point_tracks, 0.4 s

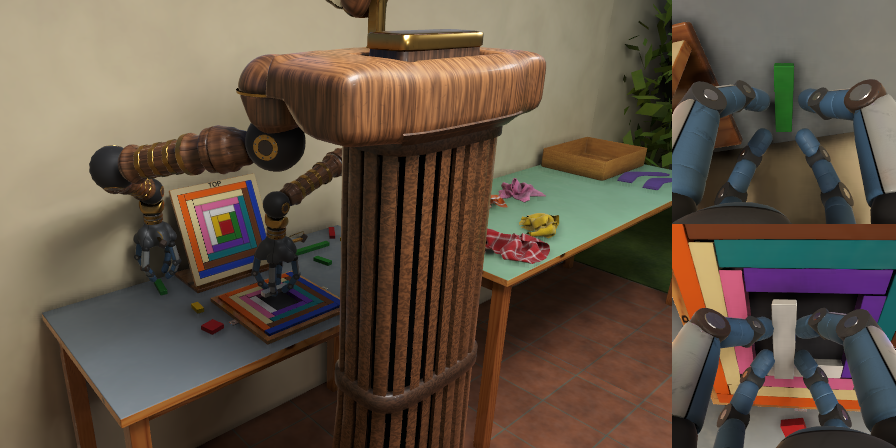R -192 201 1857, -5 92 40, -8 39 -92, 35, tips 0 -27 178, 28 0 178, 1 27 178, -27 -1 178. L -585 160 1922, -1 93 36, -27 35 -90, 47, tips 0 34 179, 33 0 178, 0 -33 178, -33 0 178. Base. Camera 1715, 1 -93 -36
0: (275.1, 252.2, 1.809)
1: (276.3, 281.6, 1.882)
2: (273.3, 290.2, 1.832)
3: (0.000, -0.027, 0.178)
4: (0.028, 0.000, 0.178)
5: (0.001, 0.027, 0.178)
6: (-0.027, -0.001, 0.178)
10: (154.4, 237.9, 1.879)
11: (152.4, 275.7, 1.892)
12: (163.3, 267.2, 1.952)
13: (0.000, 0.034, 0.179)
14: (0.033, 0.000, 0.178)
15: (0.000, -0.033, 0.178)
16: (-0.033, 0.000, 0.178)
base: (0.000, 0.000, 0.000)

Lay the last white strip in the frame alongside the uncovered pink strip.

0: (270.8, 257.1, 1.804)
1: (275.4, 285.7, 1.878)
2: (273.4, 292.9, 1.842)
3: (0.000, -0.025, 0.177)
4: (0.024, -0.003, 0.176)
5: (-0.002, 0.024, 0.176)
6: (-0.024, 0.002, 0.177)
10: (154.5, 241.6, 1.883)
11: (152.5, 279.3, 1.896)
12: (163.5, 270.6, 1.957)
13: (0.000, 0.033, 0.179)
14: (0.034, 0.000, 0.178)
15: (0.000, -0.033, 0.179)
16: (-0.034, 0.000, 0.179)
